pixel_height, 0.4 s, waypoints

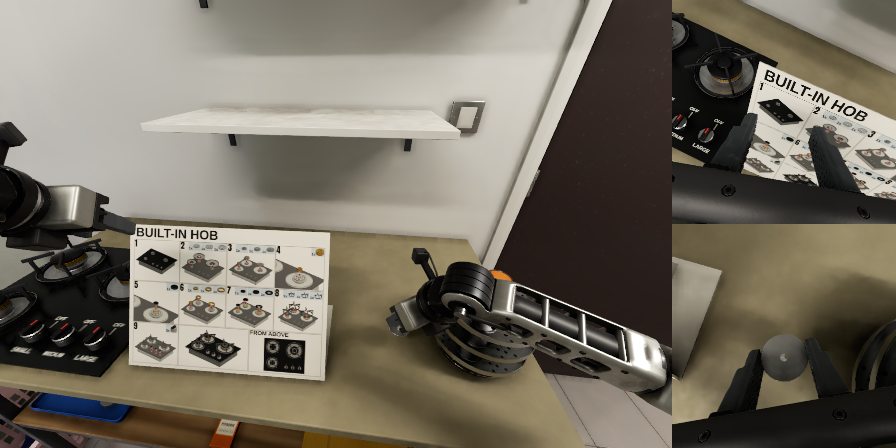R 139 443 343, -21 87 45, 90 0 44, 43. L -365 214 331, -10 71 70, 99 1 14, 53. Base. Camera 540, 0 53 85, 100 0 0

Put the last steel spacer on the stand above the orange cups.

R424286185500473500490 L104228326 B500500500
